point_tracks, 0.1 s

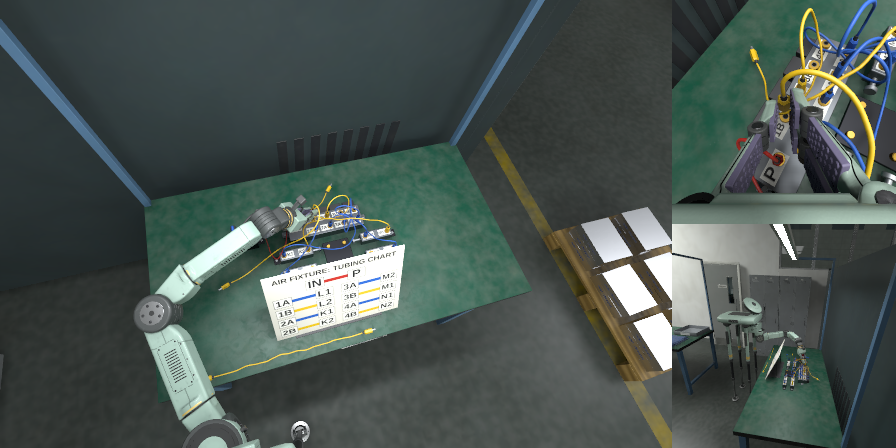R -92 -39 1200, 43 -14 89, 69 68 -23, 12. Base. Camera 1189, 8 -43 -90
0: (289.3, 215.9, 1.093)
1: (305.3, 208.6, 1.204)
2: (311.5, 214.8, 1.196)
base: (0.000, 0.000, 0.000)

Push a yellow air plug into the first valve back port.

0: (289.3, 216.2, 1.095)
1: (306.5, 210.0, 1.204)
2: (310.4, 213.9, 1.199)
